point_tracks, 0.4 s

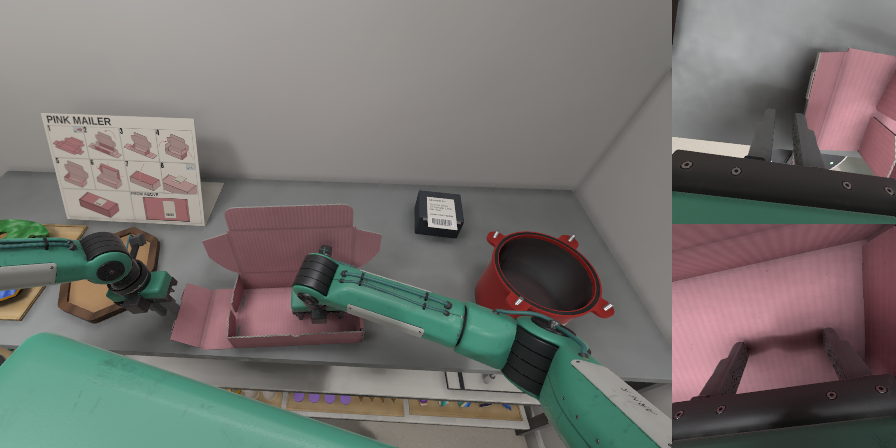R -36 211 753, -1 54 84, 100 -2 2, 80. L -373 190 717, 14 63 76, 99 -11 -9, 19. Base. Head 16 49. Camera 1523, 0 -66 -76
0: (317.4, 294.9, 0.652)
1: (298.1, 313.6, 0.752)
2: (340.8, 312.3, 0.755)
10: (134.5, 281.8, 0.625)
11: (175.9, 307.6, 0.715)
12: (159.3, 309.2, 0.718)
base: (0.000, 0.000, 0.000)
head: (0.278, 0.855)

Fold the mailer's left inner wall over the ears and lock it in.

0: (317.6, 296.7, 0.660)
1: (298.5, 314.8, 0.760)
2: (340.9, 313.5, 0.762)
10: (153.2, 285.6, 0.640)
11: (196.8, 309.3, 0.726)
12: (180.8, 311.8, 0.733)
